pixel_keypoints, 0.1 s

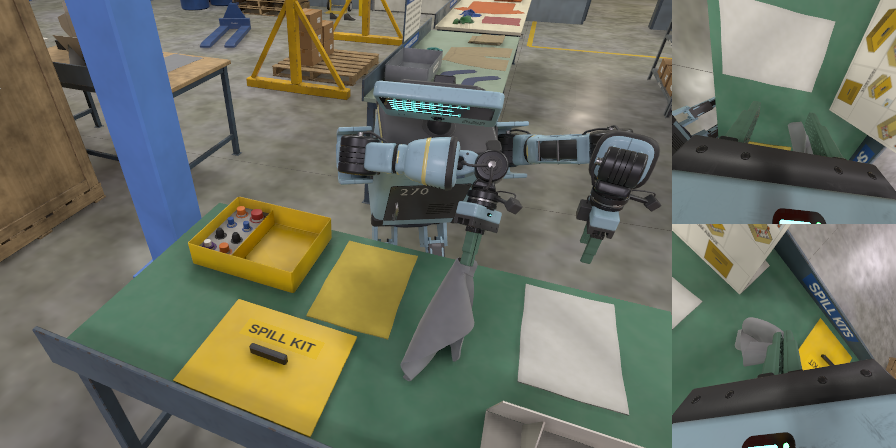R 290 80 970, -23 97 3, -72 -15 -67, 2. L 566 54 994, 1 80 60, -40 55 -73, 64. Base. Camera 996, -1 -81 -59

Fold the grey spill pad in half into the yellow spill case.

R645474519634552522631551527 L767469500748550503747519498 B500500500
